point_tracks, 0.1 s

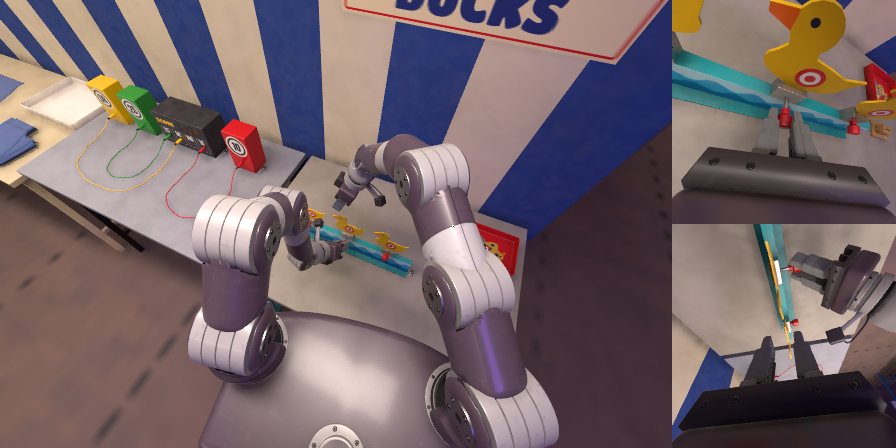R 12 -68 855, -32 39 87, -43 75 -50, 28. L 22 73 964, 53 -8 85, 84 15 -51, 19. Base. Camera 935, 0 -55 -84
0: (353.4, 181.0, 0.751)
1: (342.2, 195.6, 0.867)
2: (335.6, 206.7, 0.843)
10: (321.8, 249.6, 0.863)
11: (346.2, 245.1, 0.954)
12: (336.6, 243.0, 0.974)
base: (0.000, 0.000, 0.000)

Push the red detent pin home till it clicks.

0: (353.4, 181.1, 0.751)
1: (342.1, 195.7, 0.866)
2: (335.5, 206.8, 0.842)
10: (322.8, 247.7, 0.866)
11: (344.6, 242.9, 0.962)
12: (339.7, 241.8, 0.972)
